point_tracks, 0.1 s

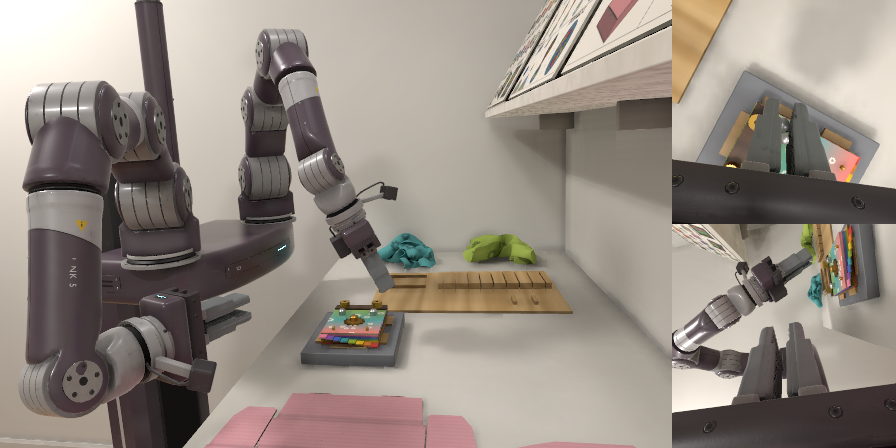R -128 109 684, 58 -18 79, 7 98 17, 12. L 85 102 940, 49 85 20, 12 16 -98, 12. Base. Camera 356, -6 -98 -16
0: (156.4, 341.1, 0.589)
1: (234.4, 295.9, 0.681)
2: (236.9, 319.3, 0.687)
10: (350.1, 222.9, 0.916)
11: (384.8, 283.0, 0.924)
12: (381.0, 278.2, 0.955)
base: (0.000, 0.000, 0.000)

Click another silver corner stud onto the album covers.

0: (156.3, 341.1, 0.589)
1: (234.3, 295.9, 0.681)
2: (236.8, 319.3, 0.687)
10: (320.1, 231.1, 0.883)
11: (355.0, 293.2, 0.894)
12: (353.5, 289.9, 0.914)
base: (0.000, 0.000, -0.001)
